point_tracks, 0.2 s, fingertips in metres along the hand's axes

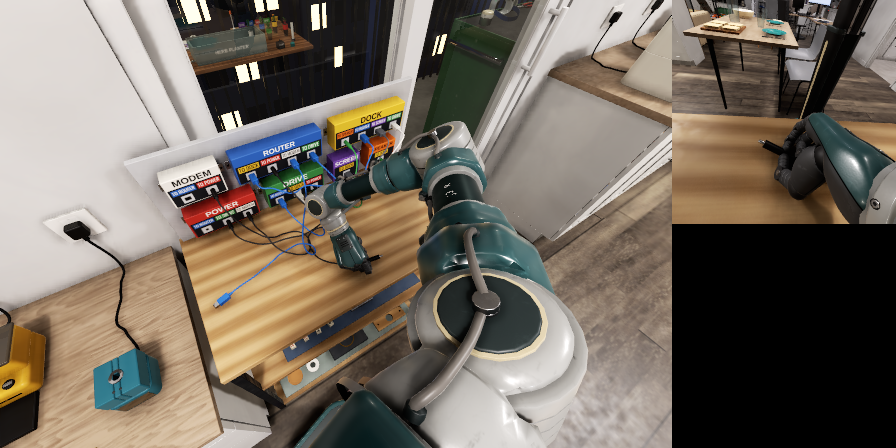R 90 111 768, 47 48 74, 19 77 -61, 0, tips 18 38 105, 19 53 106, 6 45 63, -10 42 57, -22 41 51. Base. Head -46 52. Camera 672, 0 -62 -79
0: (348.9, 244.5, 0.679)
1: (366.3, 259.4, 0.774)
2: (368.2, 265.5, 0.762)
3 thumb: (0.018, 0.038, 0.105)
4 index: (0.019, 0.053, 0.106)
5 middle: (0.006, 0.045, 0.063)
6 ring: (-0.010, 0.042, 0.057)
7 little: (-0.022, 0.041, 0.051)
base: (0.000, 0.000, 0.000)
head: (-0.800, 0.900)

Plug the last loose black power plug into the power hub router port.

0: (347.7, 239.9, 0.661)
1: (365.9, 257.0, 0.755)
2: (367.3, 263.4, 0.742)
3 thumb: (0.020, 0.051, 0.097)
4 index: (0.022, 0.042, 0.099)
5 middle: (0.006, 0.045, 0.062)
6 ring: (-0.011, 0.042, 0.057)
7 little: (-0.021, 0.041, 0.051)
